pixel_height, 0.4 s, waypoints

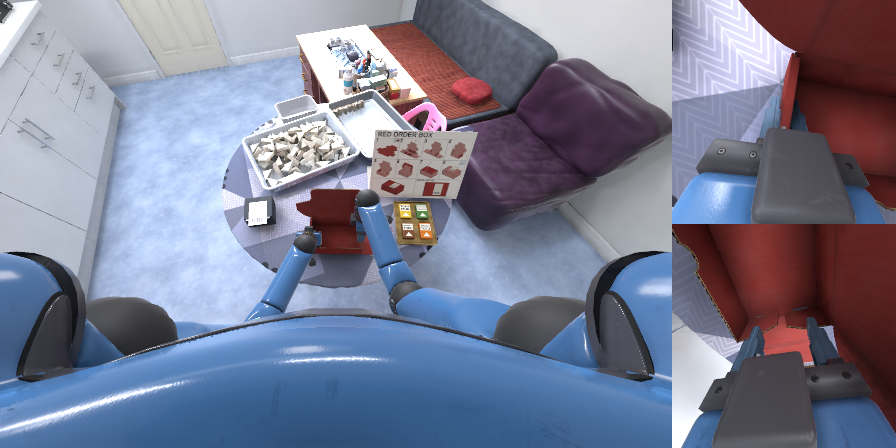R 100 818 403, 0 100 1, 3 -1 100, 62. L -105 871 417, -1 81 59, 100 2 -1, 14. Base. Head 0 62. Camera 896, 0 88 47, 100 0 0

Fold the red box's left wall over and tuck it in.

R360231072499500500501 L311233026503500504491 B500500500
